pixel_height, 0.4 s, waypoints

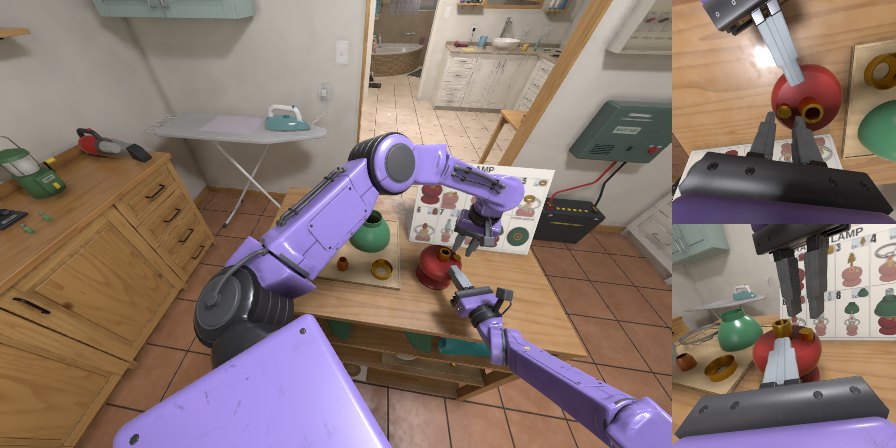R 341 578 369, -17 8 98, 99 0 17, 0. L 371 540 424, 0 100 0, -88 0 47, 25. Base. Head 57 46. Camera 688, 0 72 70, 100 0 0

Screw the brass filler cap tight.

R453271108499500500501 L458252123500450500500 B500500500
